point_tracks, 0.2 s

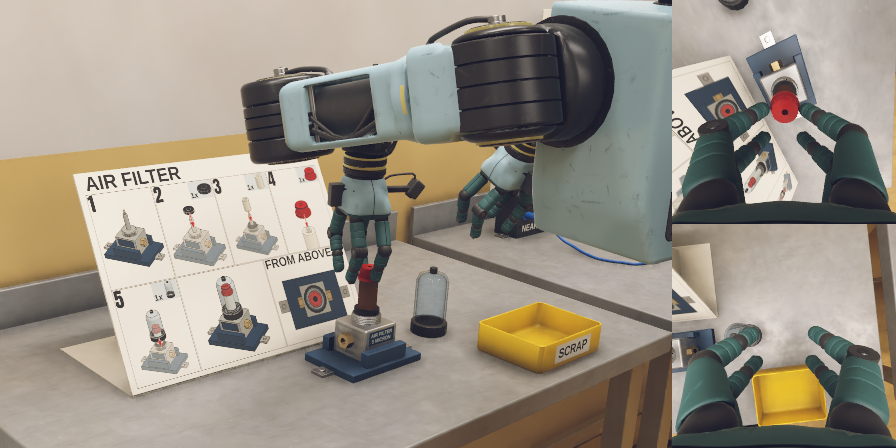R 234 -6 1597, -31 76 57, 80 -11 59, 50, tips 18 -33 131, 19 33 131, -19 33 131, -19 -33 131. L 30 61 1435, -6 96 27, 36 27 -89, 30, tips 18 23 131, 19 -23 131, -19 -23 131, -19 23 131. Base. Camera 585, 6 -96 -27
0: (516.2, 157.8, 1.529)
1: (468.3, 221.6, 1.576)
2: (500.1, 216.5, 1.618)
3: (0.018, -0.033, 0.131)
4: (0.019, 0.033, 0.131)
5: (-0.019, 0.033, 0.131)
6: (-0.019, -0.033, 0.131)
10: (362.4, 183.5, 1.403)
11: (363.2, 272.2, 1.412)
12: (349.8, 261.1, 1.457)
13: (0.018, 0.023, 0.131)
14: (0.019, -0.023, 0.131)
15: (-0.019, -0.023, 0.131)
16: (-0.019, 0.023, 0.131)
base: (0.000, 0.000, 0.000)

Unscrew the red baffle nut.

0: (516.3, 157.7, 1.529)
1: (468.4, 221.6, 1.576)
2: (500.2, 216.6, 1.618)
3: (0.018, -0.034, 0.130)
10: (360.8, 182.3, 1.407)
11: (356.4, 270.7, 1.416)
12: (353.4, 259.7, 1.464)
14: (0.019, -0.022, 0.131)
16: (-0.019, 0.023, 0.130)
